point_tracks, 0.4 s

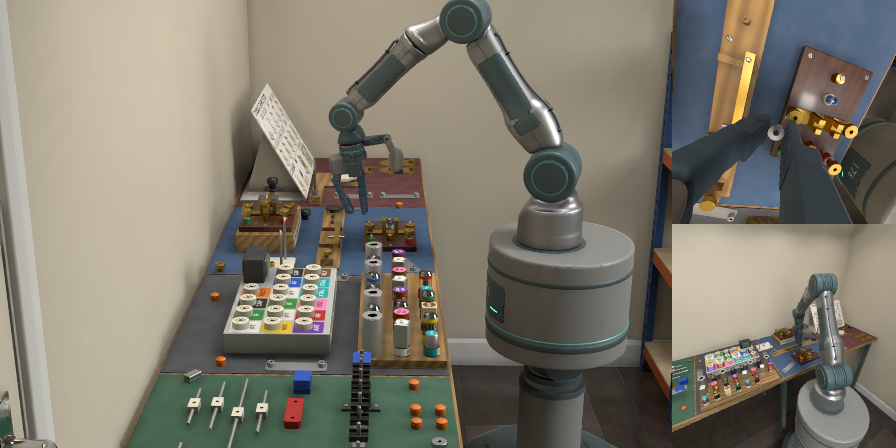R 64 -38 2549, 15 93 33, 99 -13 -8, 18. Base. Camera 1626, -1 -95 -32
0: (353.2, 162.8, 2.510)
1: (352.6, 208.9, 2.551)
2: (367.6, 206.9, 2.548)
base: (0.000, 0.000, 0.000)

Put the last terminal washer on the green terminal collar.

0: (364.4, 177.9, 2.458)
1: (367.3, 224.6, 2.498)
2: (380.4, 222.1, 2.494)
